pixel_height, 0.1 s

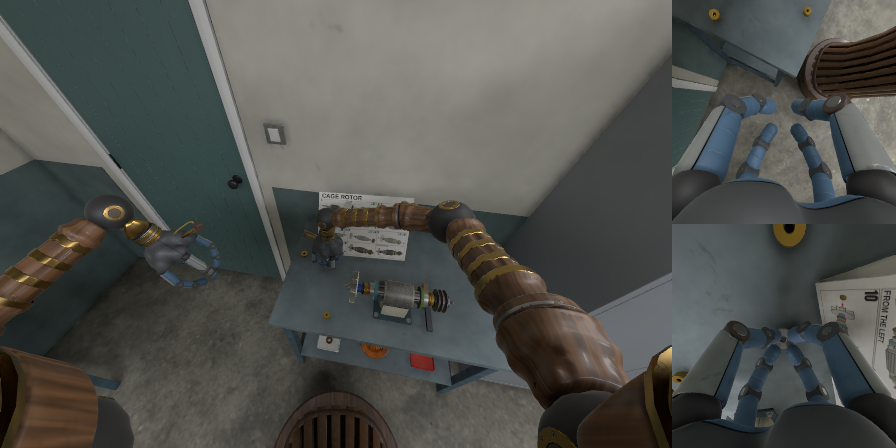R -34 864 584, 0 100 0, 94 0 35, 17, tips 0 -19 176, 20 0 177, 0 18 176, -20 -1 177. L -397 610 375, 43 90 0, 79 -37 -48, 37, tips 0 29 179, 29 0 179, 0 -28 179, -29 0 179. Base. Head 0 46. Camera 896, 0 72 69, 100 0 0

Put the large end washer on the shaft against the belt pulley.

R327259044500500500485t500510494i483500490m500485491r518501490 L208271286500500500501t500500500i500500500m500500500r500500500 B500500500 E499501
